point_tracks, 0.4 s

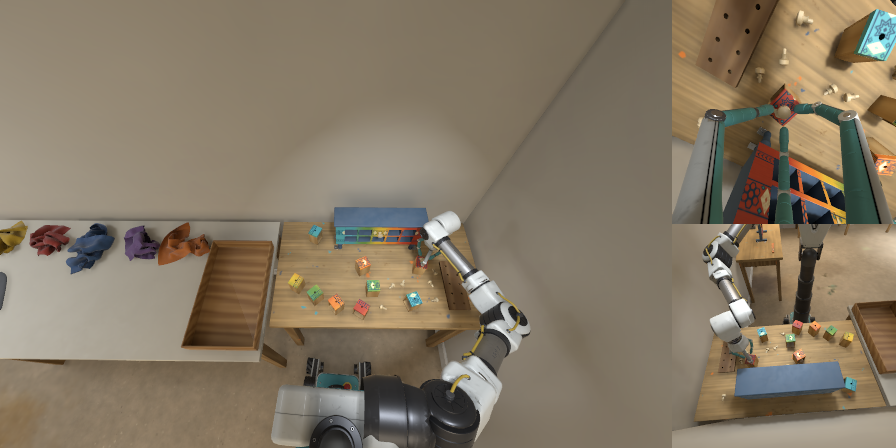R 407 157 1220, 1 55 84, -100 3 -1, 36, tips 0 -24 200, 21 12 200, -21 12 200. Base. Camera 2041, -1 -54 -84
0: (431.4, 244.7, 1.119)
1: (429.7, 257.0, 1.220)
2: (417.5, 257.4, 1.219)
3: (0.000, -0.024, 0.200)
4: (0.021, 0.012, 0.200)
5: (-0.021, 0.012, 0.200)
base: (0.000, 0.000, 0.000)

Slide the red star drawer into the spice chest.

0: (430.9, 245.4, 1.125)
1: (429.2, 257.6, 1.225)
2: (417.2, 258.0, 1.225)
3: (0.000, -0.025, 0.199)
